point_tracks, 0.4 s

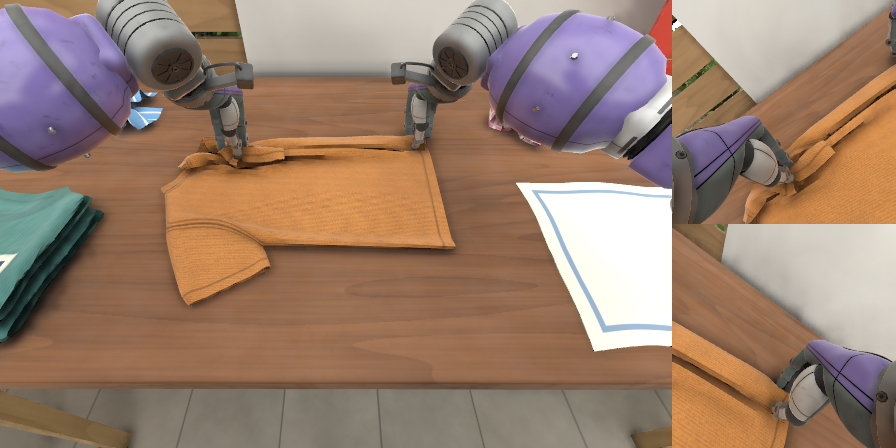R 143 -160 580, 0 66 75, 0 -75 66, 20, tips 15 28 124, 21 64 125, 4 64 125, -13 59 121. L -161 -127 518, 0 66 75, 0 75 -66, 0, tips 15 -40 125, 22 -53 126, 4 -53 126, -13 -47 122. Base. Head 0 49. Camera 348, 0 -66 -75
0: (427.5, 69.0, 0.489)
1: (414.7, 142.5, 0.566)
2: (411.2, 129.8, 0.593)
3: (0.015, 0.028, 0.124)
4: (0.021, 0.064, 0.125)
5: (0.004, 0.064, 0.125)
6: (-0.013, 0.059, 0.121)
10: (216.1, 70.6, 0.427)
11: (235.7, 149.1, 0.511)
12: (238.2, 141.9, 0.524)
13: (0.015, -0.040, 0.125)
14: (0.022, -0.053, 0.126)
15: (0.004, -0.053, 0.126)
16: (-0.013, -0.047, 0.122)
base: (0.000, 0.000, 0.000)
head: (-0.001, 0.851)

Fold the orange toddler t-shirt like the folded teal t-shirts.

0: (427.5, 69.1, 0.489)
1: (414.7, 142.5, 0.567)
2: (411.2, 129.9, 0.593)
6: (-0.013, 0.058, 0.121)
10: (219.3, 66.6, 0.439)
11: (238.0, 143.9, 0.523)
12: (240.4, 137.0, 0.536)
13: (0.016, -0.057, 0.119)
14: (0.020, -0.042, 0.122)
15: (0.005, -0.048, 0.124)
16: (-0.013, -0.048, 0.122)
